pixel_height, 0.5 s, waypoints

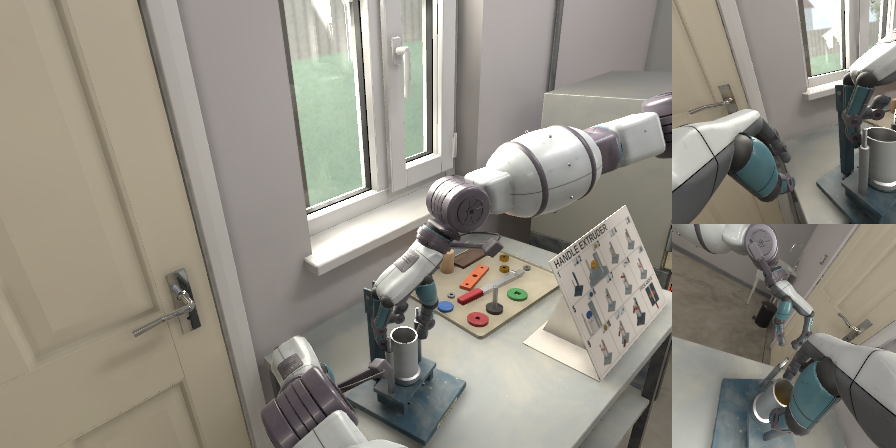R 71 521 626, -2 100 -1, -94 -3 -35, 32, tips 22 22 153, 22 94 155, 9 54 92. L -79 547 551, 16 88 45, 56 30 -77, 20, tips 22 -38 153, 30 -78 154, 6 -78 155. Base. Camera 663, -4 42 91, 100 9 0

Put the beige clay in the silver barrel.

R402313188500500500499t499502500i500498500m500500501 Lt500500499i500499500m499500500 B500500500
